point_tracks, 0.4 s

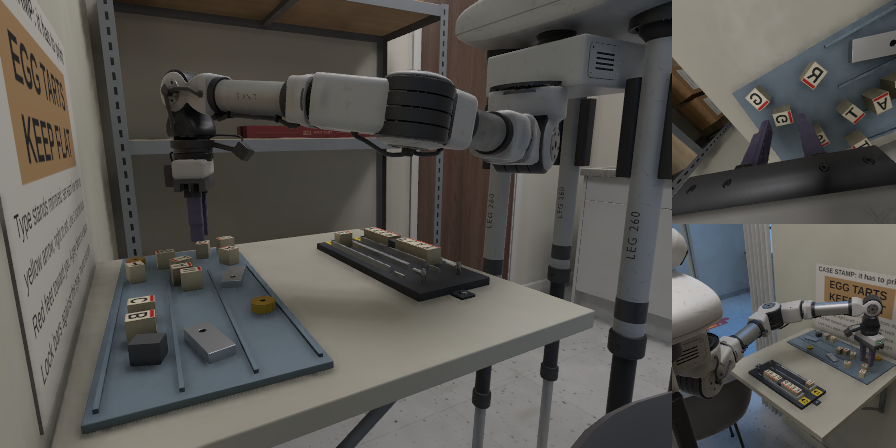R -231 12 674, 1 98 20, 17 19 -97, 35. Base. Camera 194, -2 -98 -20
0: (192.9, 158.5, 0.650)
1: (201.3, 226.8, 0.701)
2: (196.0, 233.7, 0.648)
base: (0.000, 0.000, 0.000)

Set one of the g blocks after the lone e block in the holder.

0: (194.9, 170.2, 0.655)
1: (202.3, 238.4, 0.697)
2: (199.0, 243.6, 0.661)
